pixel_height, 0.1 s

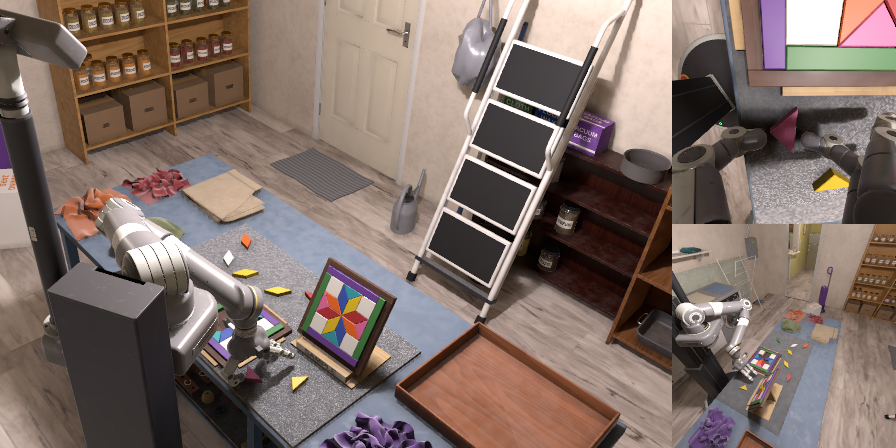R -158 1400 1261, 4 100 4, 75 -6 66, 41, tips 0 -33 158, 30 120 161, 0 31 160, -30 125 157. Base. Camera 1435, 3 57 82, 100 -6 0

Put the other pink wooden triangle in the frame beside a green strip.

R249374028501500499499t500500500i500503497m500501499r500500500 B500500500
